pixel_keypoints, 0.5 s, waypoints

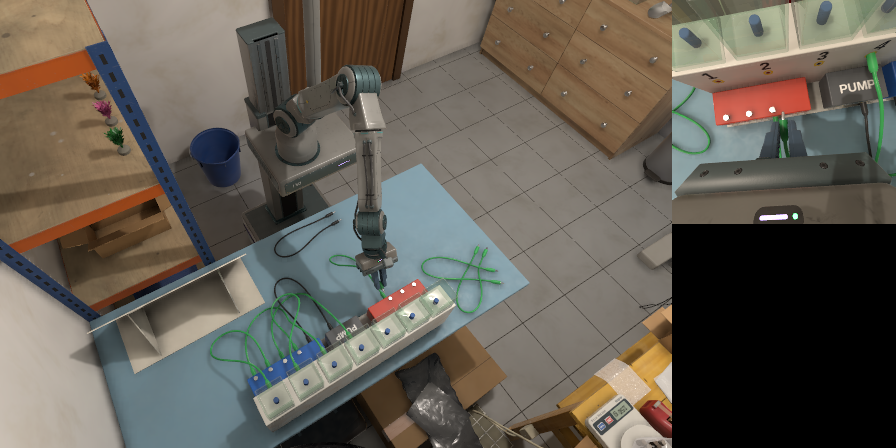R 131 175 1233, 17 81 56, -89 37 -25, 11. Base. Camera 1266, 2 -53 -84

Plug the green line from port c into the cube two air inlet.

R550564492558607493553611495 B500500500
